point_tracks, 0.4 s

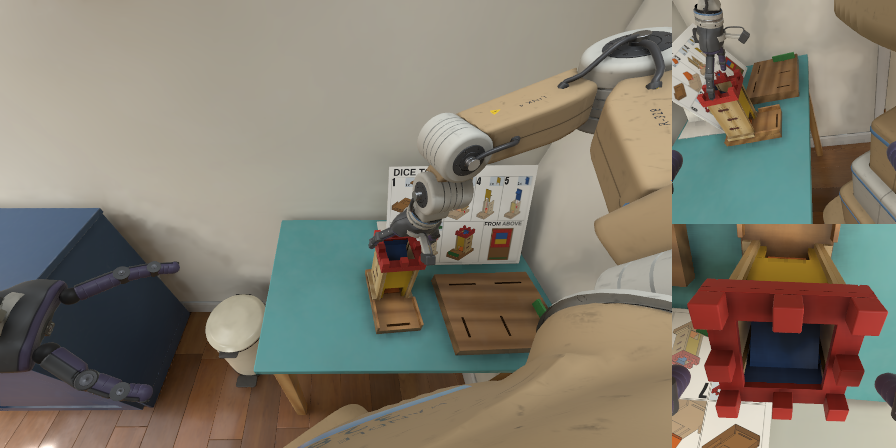R 151 43 620, -3 40 92, -100 6 -6, 119, tips 0 -68 146, 0 67 147. L -226 123 332, 88 16 44, 10 85 -51, 126, tips 0 75 146, 0 -74 147. Base. Camera 692, 0 -69 -72
0: (416.5, 220.7, 0.510)
1: (429.4, 239.8, 0.624)
2: (370.6, 243.7, 0.615)
3: (0.000, -0.068, 0.146)
4: (0.000, 0.067, 0.147)
10: (18.0, 322.1, 0.280)
11: (136.6, 391.4, 0.294)
12: (166.8, 267.2, 0.370)
13: (0.000, 0.075, 0.146)
14: (0.000, -0.074, 0.147)
base: (0.000, 0.000, 0.000)

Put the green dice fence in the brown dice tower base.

0: (417.4, 218.3, 0.505)
1: (430.1, 238.1, 0.619)
2: (371.4, 242.0, 0.611)
4: (0.000, 0.067, 0.146)
10: (17.9, 322.2, 0.280)
11: (136.6, 391.4, 0.295)
12: (166.7, 267.2, 0.370)
